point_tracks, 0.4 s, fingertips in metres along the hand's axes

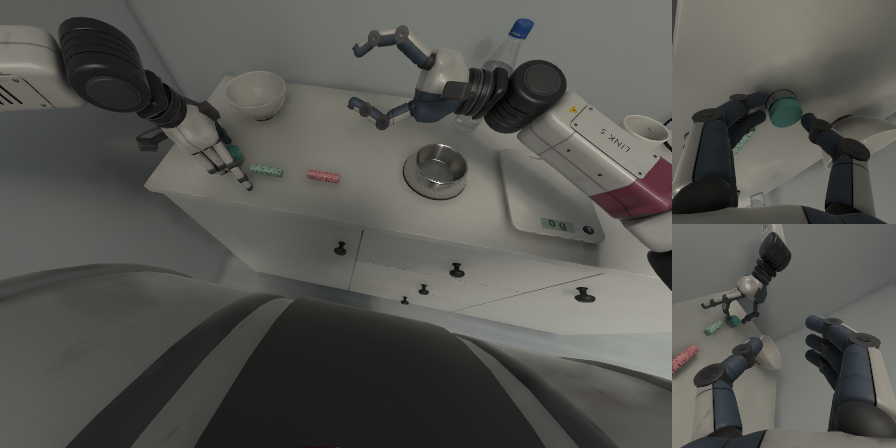R 39 -220 339, -98 -17 5, 10 -79 -61, 50, tips 0 -35 145, 23 33 146, 0 33 146, -23 33 147. L -239 -164 499, 15 10 98, -34 -93 14, 41, tips 0 29 145, 23 -29 147, 0 -29 147, -23 -100 131. Camera 406, 0 -46 -89
0: (441.2, 88.3, 0.332)
1: (357.4, 103.4, 0.360)
2: (365.4, 48.3, 0.317)
3 thumb: (0.000, -0.035, 0.145)
4 index: (0.023, 0.033, 0.146)
5 middle: (0.000, 0.033, 0.146)
6 ring: (-0.023, 0.033, 0.147)
10: (183.9, 119.9, 0.381)
11: (224.2, 137.7, 0.503)
12: (231.6, 161.7, 0.494)
13 thumb: (0.000, 0.029, 0.145)
14 index: (0.023, -0.029, 0.147)
15 middle: (0.000, -0.029, 0.147)
16 ring: (-0.023, -0.100, 0.131)

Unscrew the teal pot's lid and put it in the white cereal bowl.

0: (441.4, 88.2, 0.332)
1: (357.4, 103.5, 0.360)
2: (365.4, 48.2, 0.317)
5 middle: (0.000, 0.034, 0.146)
6 ring: (-0.023, 0.034, 0.147)
10: (184.2, 112.1, 0.376)
11: (223.1, 132.8, 0.500)
12: (231.1, 160.9, 0.487)
13 thumb: (0.000, 0.036, 0.145)
14 index: (0.023, -0.034, 0.147)
15 middle: (0.000, -0.034, 0.147)
16 ring: (-0.023, -0.102, 0.130)
